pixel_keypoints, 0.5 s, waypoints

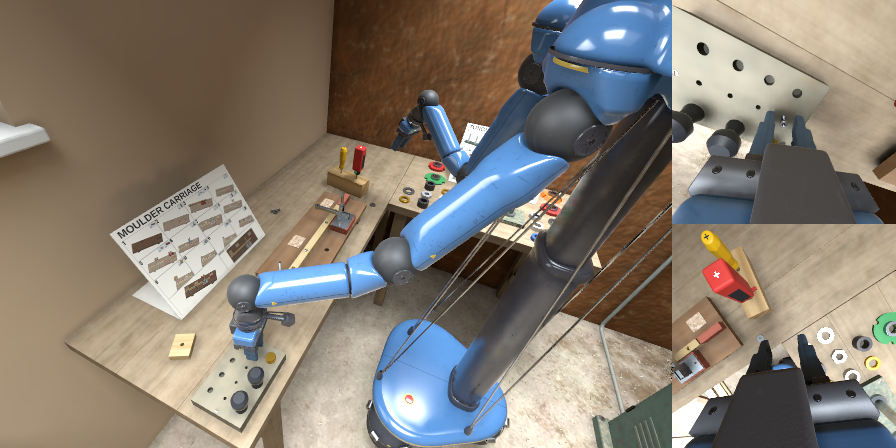R 260 -327 1318, -33 53 78, 73 -38 56, 38. L -205 316 797, -8 77 63, 16 -61 77, 28. Base. Camera 814, 8 -78 -63

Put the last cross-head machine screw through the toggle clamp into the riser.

R576349500 L414644500420679487417690514 B500500500
